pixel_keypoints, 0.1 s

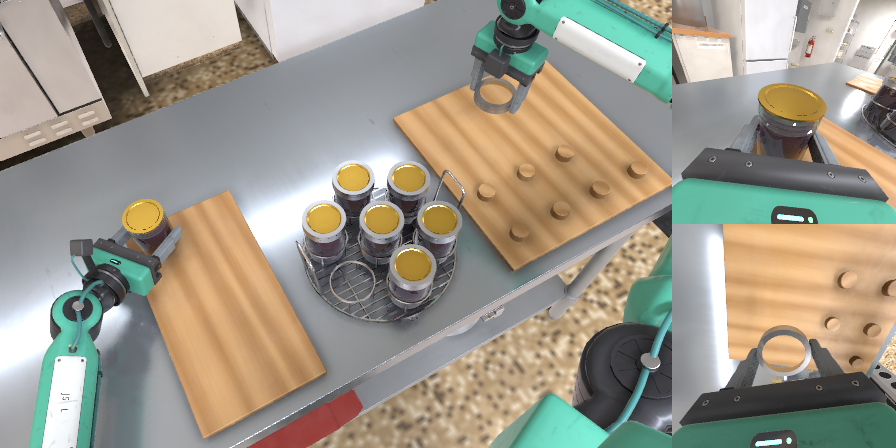R 286 -233 998, 1 51 86, 74 57 -36, 73. L -312 7 969, 36 -65 66, 93 30 -21, 65. Base. Camera 882, -2 -52 -86

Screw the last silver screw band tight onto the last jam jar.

R648233478614299476655326485 L278578499338514501303495498 B500500500
